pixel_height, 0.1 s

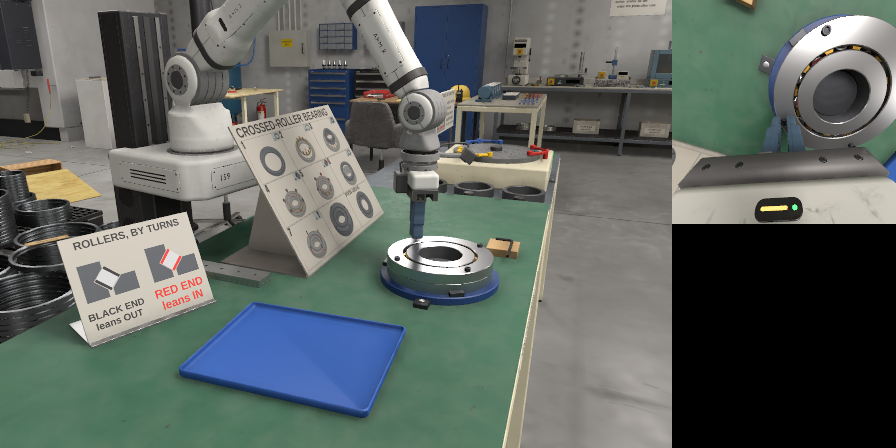R 150 324 937, -1 100 1, 6 1 -100, 9. Base. Camera 389, 0 31 95, 100 1 0

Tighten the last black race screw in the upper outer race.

R416230066499556500492
